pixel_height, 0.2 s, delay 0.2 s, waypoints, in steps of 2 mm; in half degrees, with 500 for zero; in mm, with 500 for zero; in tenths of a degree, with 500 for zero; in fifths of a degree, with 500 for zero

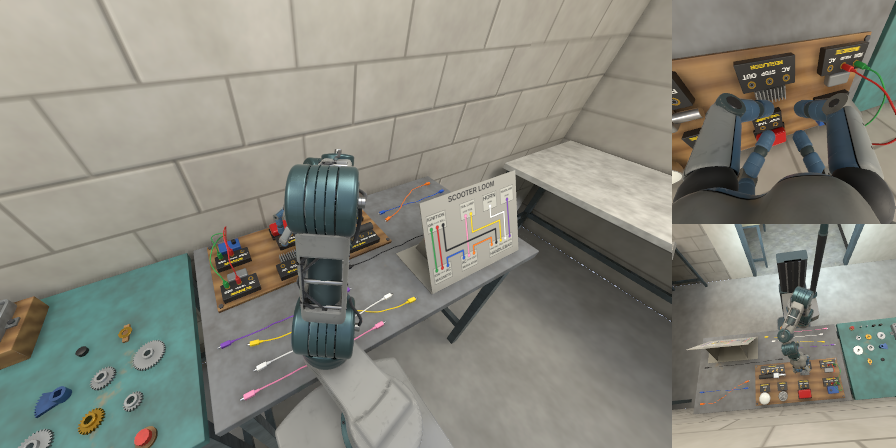R -141 553 552, -39 92 8, -84 -39 38, 44, tips 0 -31 157, 31 0 157, 0 32 157, -32 0 157. Base. Head -28 42. Camera 1554, 0 67 74, 100 0 0

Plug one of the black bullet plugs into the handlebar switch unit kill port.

R302236498489521497499t500500500i500500500m500500500r500500500 B500500500
